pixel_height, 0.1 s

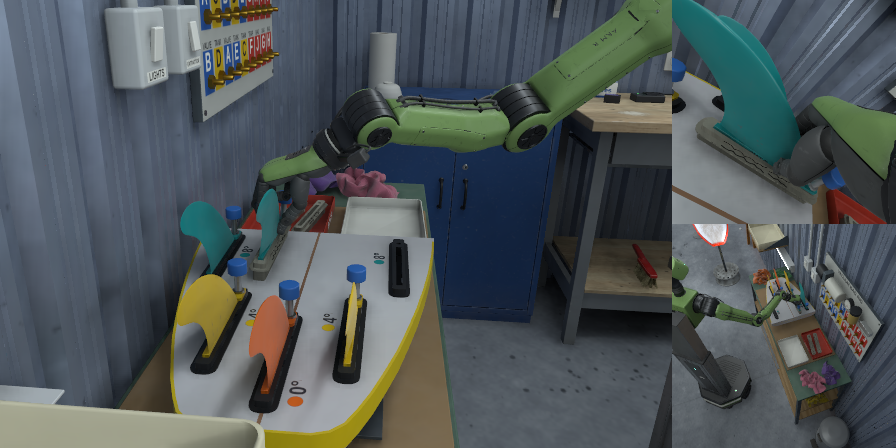R -91 341 865, -20 98 6, -97 -20 10, 0, tips 15 38 123, 24 54 125, 6 53 125, -10 41 58. Base. Camera 485, 0 36 93, 100 -1 0

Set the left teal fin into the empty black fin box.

R273214161501501500499t509548466i493474485m497474482r500500499
